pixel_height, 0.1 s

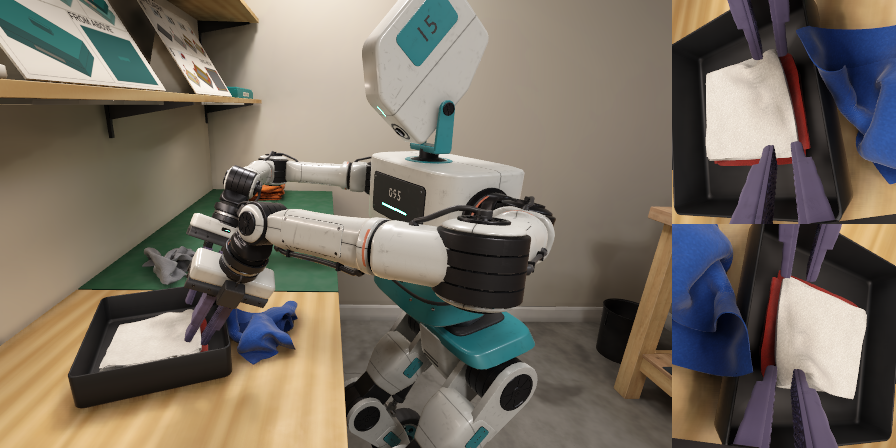R -274 384 673, -30 86 -41, -84 -44 -32, 16. L -230 385 555, -51 85 16, 84 44 32, 16. Base. Camera 443, 1 31 95, 100 -2 0

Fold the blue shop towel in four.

R196292073503501496503 L199328071502500497503 B500500500
